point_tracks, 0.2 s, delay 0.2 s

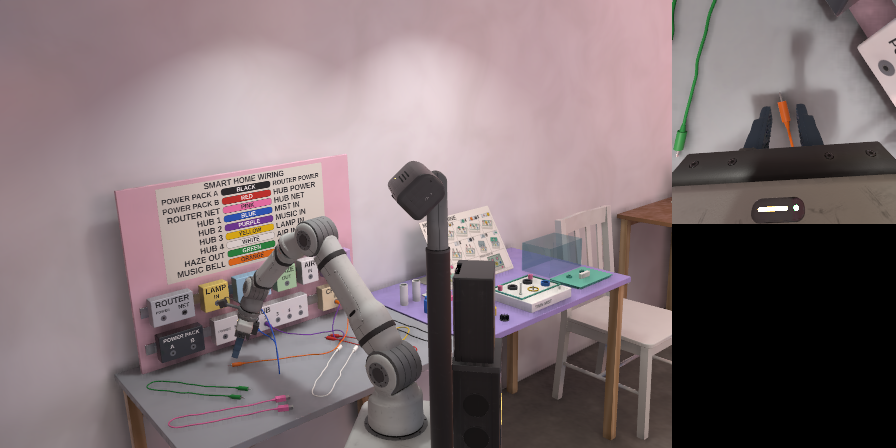R -321 410 2039, -32 93 20, -7 -24 97, 29. Base. Camera 1691, -6 -97 -25
0: (245.8, 317.0, 2.015)
1: (234.5, 353.8, 2.016)
2: (235.7, 347.2, 2.063)
base: (0.000, 0.000, 0.000)

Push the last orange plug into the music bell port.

0: (247.1, 323.8, 2.020)
1: (235.8, 360.5, 2.021)
2: (236.9, 353.7, 2.069)
